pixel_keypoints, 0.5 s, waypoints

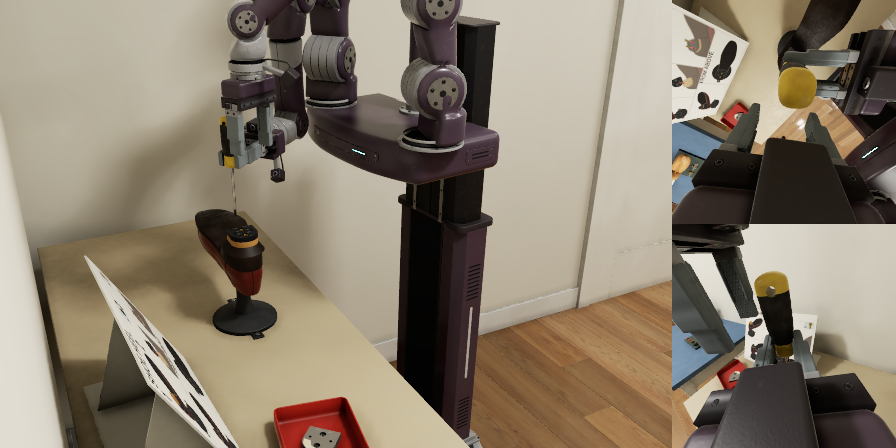R -200 -126 1346, -46 42 -78, -89 -18 42, 26. L -157 -150 1299, 0 92 40, 59 -32 74, 66. Base. Camera 795, -1 -92 -40

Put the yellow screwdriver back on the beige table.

R390387512355444544347437534 L426282484444371484413388484 B500500500
